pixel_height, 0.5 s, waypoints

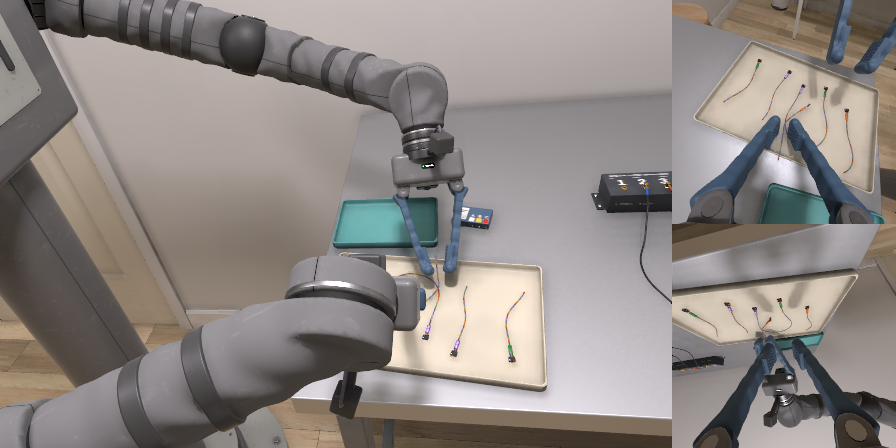R -7 454 437, 14 67 73, -98 0 19, 26. L 67 514 532, -1 74 -67, -100 0 2, 13. Camera 548, -10 61 78, 99 15 0

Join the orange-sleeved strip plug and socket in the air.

R386289094 L437270025500500500487
